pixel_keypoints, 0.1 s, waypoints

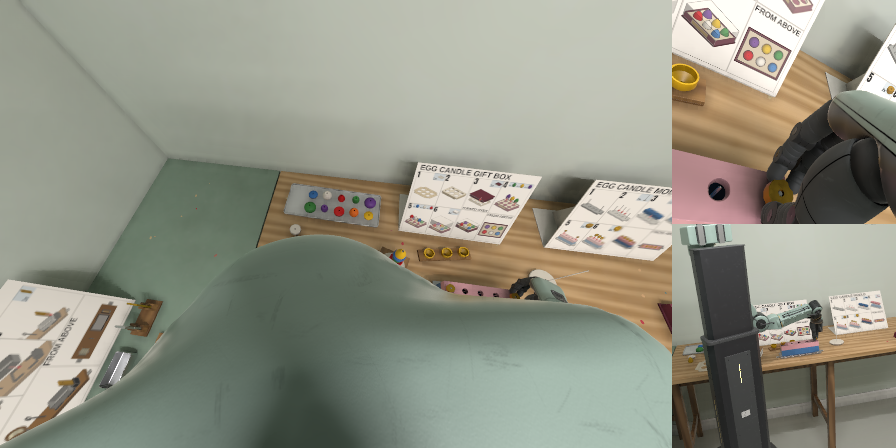R 604 244 750, -1 44 90, 49 -78 38, 17, tips 20 37 148, 31 73 149, 8 74 149, -13 49 75. Base. Camera 1684, 0 -44 -90

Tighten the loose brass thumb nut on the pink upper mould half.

R708598500677610505680603495t502517495i498491497m500493497r500500497 B500500500
